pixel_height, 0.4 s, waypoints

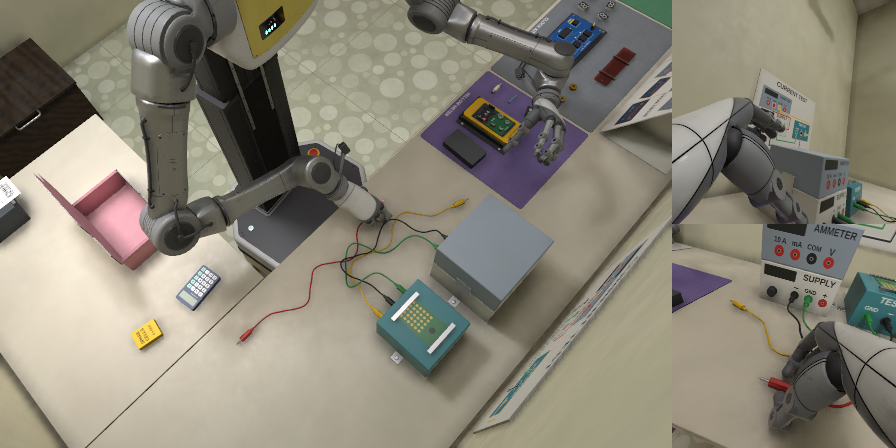R 19 1228 610, 28 91 29, 71 0 -70, 10, tips 17 32 123, 18 70 124, 7 47 80, -11 44 72. L 354 1067 666, -64 30 -71, -38 67 63, 104, tips 9 10 133, 25 -112 135, 6 -113 135, -11 -113 131. Camera 1234, -6 91 42, 100 7 0

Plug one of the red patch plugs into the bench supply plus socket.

R376208000500500500497t500503499i500497499m500500500r500500500 L521149167t500500500m500500500
